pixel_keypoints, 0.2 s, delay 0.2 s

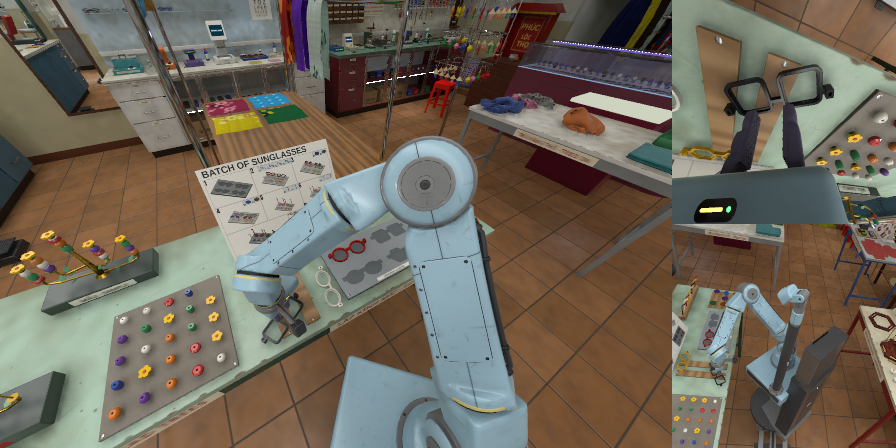R -145 228 558, 0 70 72, -48 63 -61, 28. Base. Head 15 46. Camera 613, 0 -70 -72

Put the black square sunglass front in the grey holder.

R433611543448630537437656539 B500500500 E499500
